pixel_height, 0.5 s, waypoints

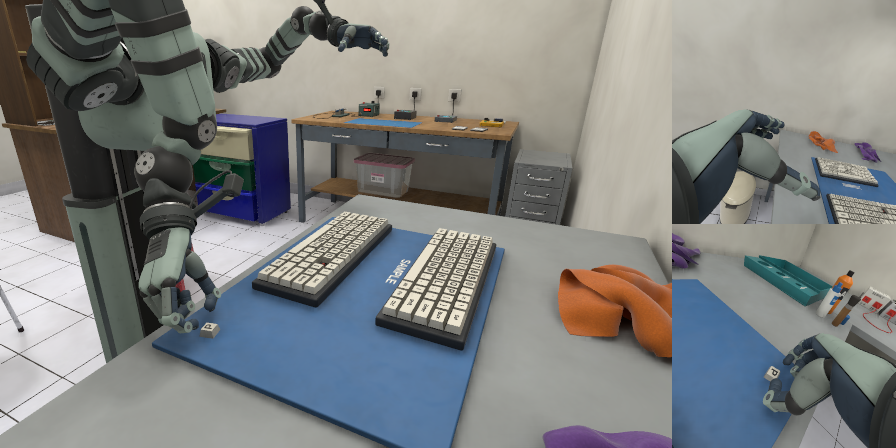R -156 288 405, 45 89 -10, -21 0 -98, 14, tips 14 21 91, 14 58 91, 6 37 62, -8 34 55. L 62 -32 1012, 1 42 -91, -99 10 3, 81, tips 13 10 103, 18 -89 104, 3 -89 105, -11 -90 102. Base. Camera 311, 0 37 93, 100 0 0

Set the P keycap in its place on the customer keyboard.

R208329014500500500501i500500500m500500500r500500500 L362045343500500500500
